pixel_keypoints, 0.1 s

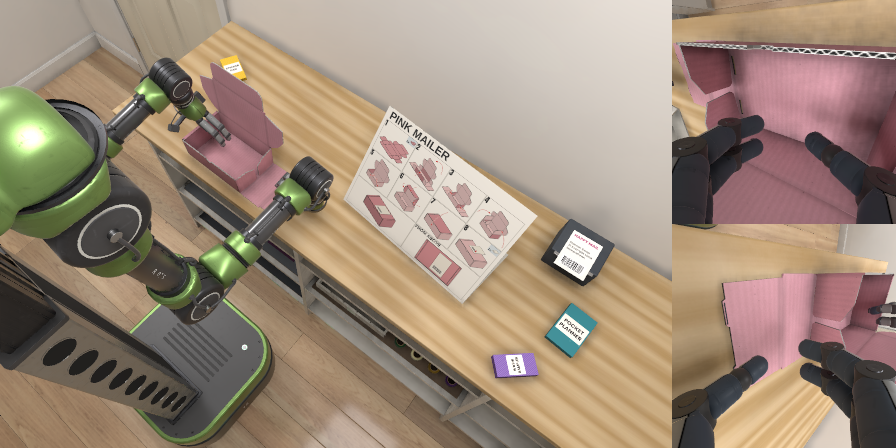R -124 -87 1242, -50 -15 85, -59 -65 -47, 27, tips 0 -23 145, 12 21 147, -12 21 147. L -326 -244 1302, 48 55 69, -62 -34 71, 36, tips 0 27 145, 12 -26 147, -12 -25 147. Base. Camera 1117, 0 -47 -88

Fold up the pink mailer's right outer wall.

R477464503462466503453451507t500500500i500499500m500500500 L360341527385382523393387529t500499501i500501500m500500500 B500500500
